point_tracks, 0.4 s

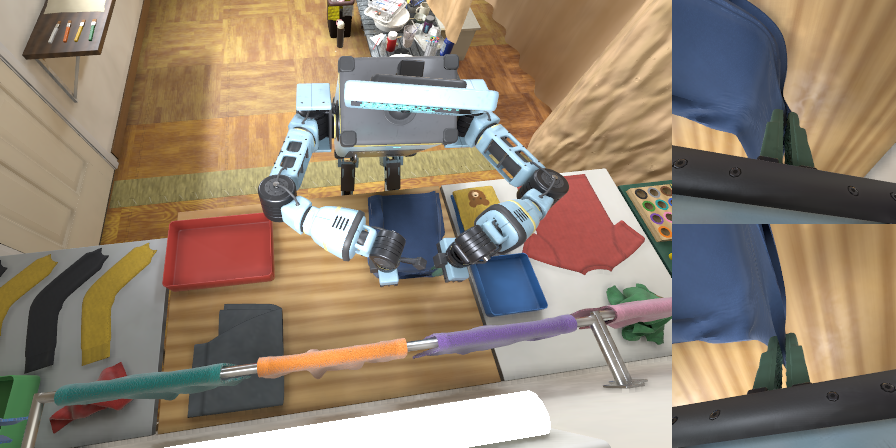R 145 147 931, 12 43 90, 7 90 -43, 6. L 295 139 938, -16 44 88, 8 90 -43, 4. Base. Camera 1835, 2 -43 -90
0: (385.6, 260.1, 0.824)
1: (383.9, 269.0, 0.937)
2: (385.2, 277.7, 0.926)
10: (455.6, 255.9, 0.832)
11: (436.2, 274.2, 0.933)
12: (434.4, 266.2, 0.943)
base: (0.000, 0.000, 0.000)

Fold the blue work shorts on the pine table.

0: (385.7, 257.9, 0.824)
1: (384.0, 267.4, 0.937)
2: (385.1, 275.7, 0.925)
10: (455.4, 253.6, 0.832)
11: (435.8, 271.4, 0.933)
12: (434.4, 264.8, 0.942)
